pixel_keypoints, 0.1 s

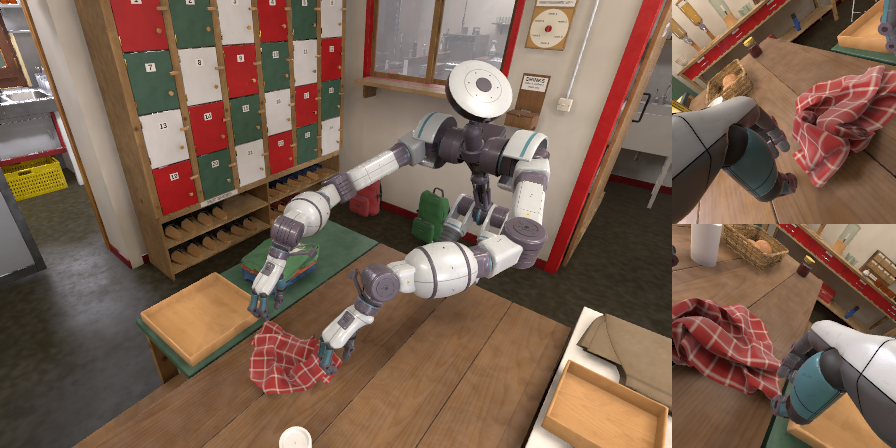R -203 266 1172, -2 86 51, -59 40 -70, 30, tips 22 33 153, 30 82 154, 6 84 154. L 6 366 1020, -1 86 51, 77 -32 55, 35, tips 21 -30 153, 30 -86 154, 6 -86 154. Base. Camera 902, 2 -86 -51

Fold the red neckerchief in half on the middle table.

R433585508440626504431636509t500502500i500498500m500499500 L501663510509700510493716511t500500500i500500500m500499500 B500500500
